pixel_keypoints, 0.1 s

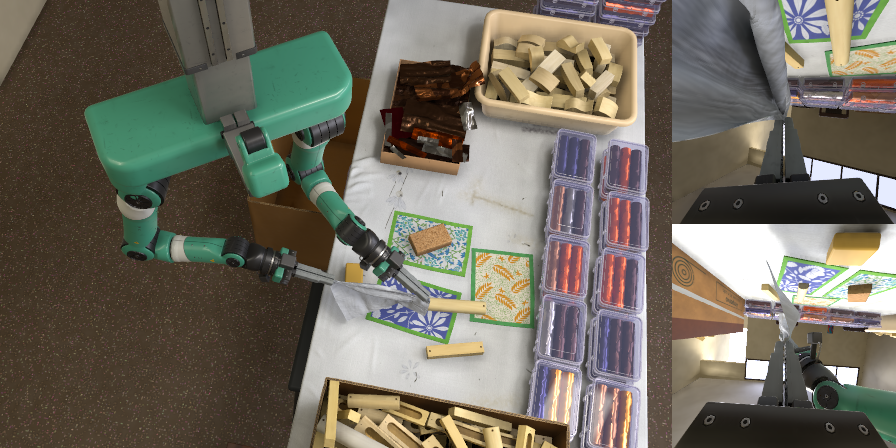R -18 140 1812, 94 29 15, 19 -86 47, 2. L 219 176 1792, 75 66 7, 51 -64 58, 2. Base. Camera 1845, 0 -48 -88

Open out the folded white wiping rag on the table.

R447561500490589499493573501 L551557500589598501583610499 B500500500
